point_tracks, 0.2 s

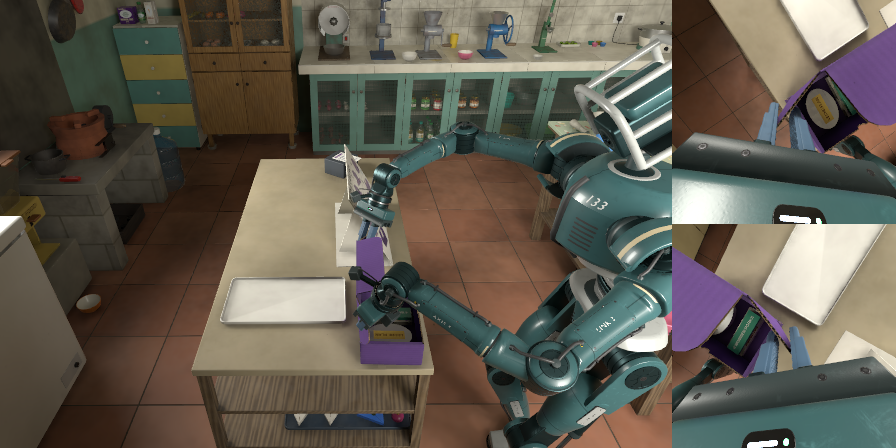R 82 56 1338, -30 92 24, -67 -39 63, 17. L 70 230 1071, -28 56 78, 72 -41 56, 17. Base. Camera 980, -1 -83 -55
0: (376.1, 204.0, 1.309)
1: (367.4, 244.8, 1.326)
2: (358.4, 239.5, 1.349)
10: (383.3, 299.1, 0.977)
11: (370.0, 316.9, 1.081)
12: (359.1, 325.3, 1.060)
base: (0.000, 0.000, 0.000)

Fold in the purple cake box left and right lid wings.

0: (381.4, 205.6, 1.300)
1: (369.6, 245.2, 1.324)
2: (363.5, 240.8, 1.343)
10: (390.2, 296.4, 0.985)
11: (373.1, 316.7, 1.083)
12: (365.9, 323.5, 1.066)
